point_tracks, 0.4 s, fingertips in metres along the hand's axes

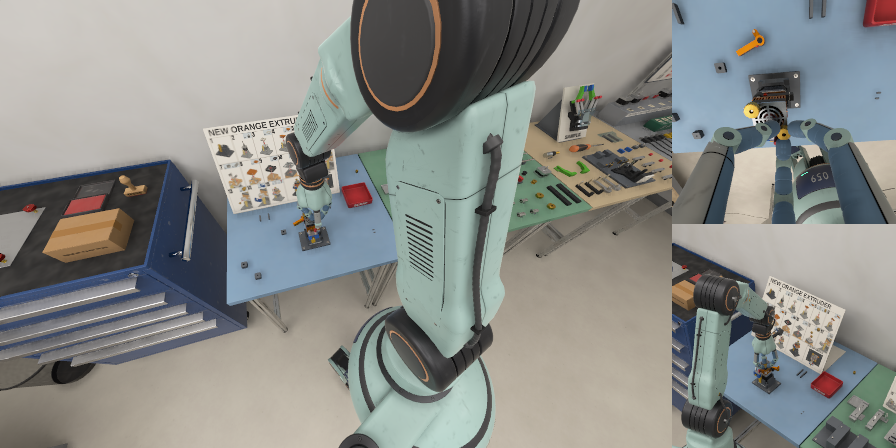R -58 -17 674, 0 57 82, 95 27 -19, 11, tips 0 -14 146, 11 7 146, -12 6 146. Base. Camera 678, 0 -58 -82
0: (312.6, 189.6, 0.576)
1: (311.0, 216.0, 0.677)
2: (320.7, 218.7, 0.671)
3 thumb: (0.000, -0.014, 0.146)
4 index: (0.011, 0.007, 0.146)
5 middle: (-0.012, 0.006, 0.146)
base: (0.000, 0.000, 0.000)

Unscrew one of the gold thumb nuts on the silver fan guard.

0: (312.7, 189.8, 0.575)
1: (312.8, 218.7, 0.671)
2: (318.8, 216.1, 0.677)
3 thumb: (0.000, -0.010, 0.144)
4 index: (0.006, 0.003, 0.143)
5 middle: (-0.004, 0.003, 0.142)
